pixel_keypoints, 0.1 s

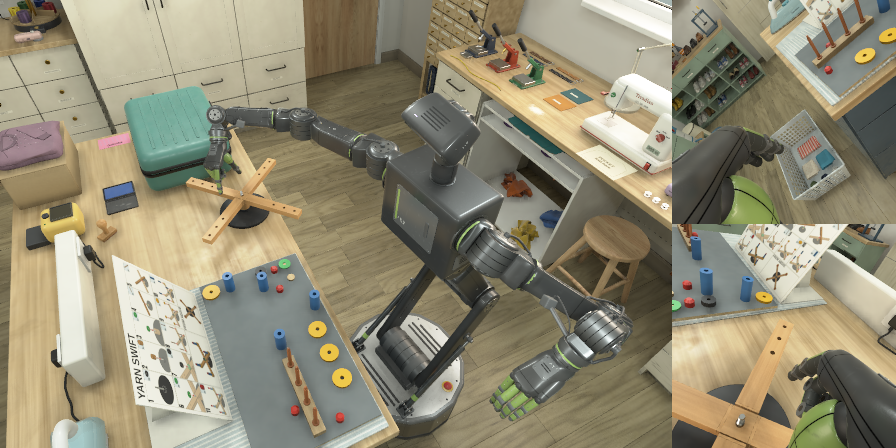R -369 -149 1561, 30 75 59, -40 66 -63, 72, tips 15 -12 123, 15 106 123, 6 44 74, -10 40 66, -22 39 60. L 390 358 964, 0 69 72, 92 -29 28, 96, tips 15 12 123, 21 -106 124, 4 -106 125, -13 -107 122, -28 -104 102. Base. Camera 1150, 0 -69 -72

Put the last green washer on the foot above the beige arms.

R379392498401425497388447501t501505501i500492500m500500500r500500499l500500500 L697708500 B500500500
